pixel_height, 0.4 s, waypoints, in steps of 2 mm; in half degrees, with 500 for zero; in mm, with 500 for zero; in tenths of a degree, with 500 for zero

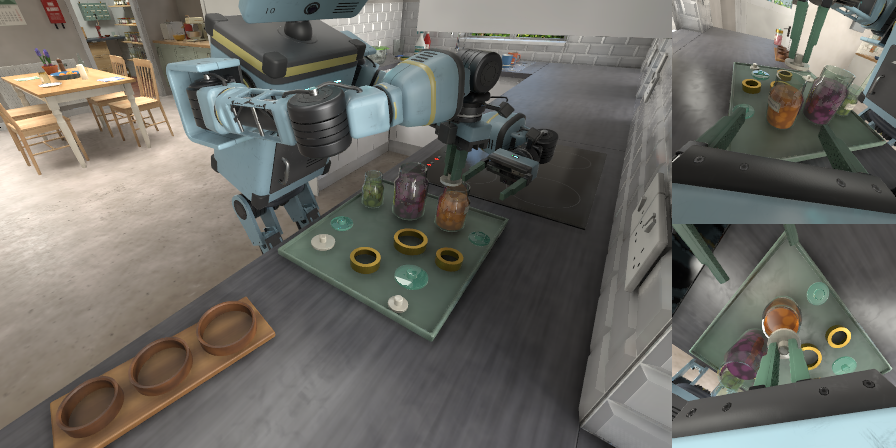R 253 319 651, 0 100 2, 34 2 -94, 14. L 362 383 709, -83 27 -49, -51 -1 86, 102. Base. Camera 1381, -1 57 82, 100 2 0

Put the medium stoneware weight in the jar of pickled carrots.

R459172528500500500496 L484184499
